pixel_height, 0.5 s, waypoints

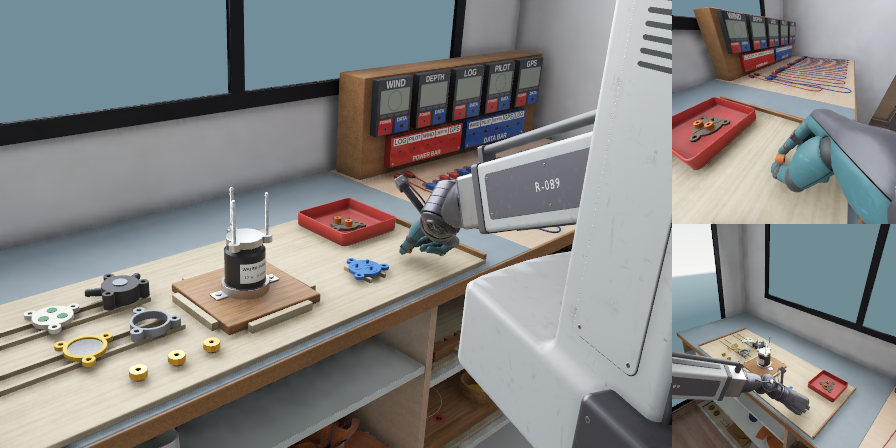R 157 536 1205, -47 78 40, 64 -1 77, 0, tips 15 36 122, 16 62 122, 6 37 86, -8 31 78, -18 32 70. Base. Camera 572, 1 38 92, 100 -3 0

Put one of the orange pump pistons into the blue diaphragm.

R407239050461501452500t502506498i501493499m500497492r500498492l502499493 B500500500
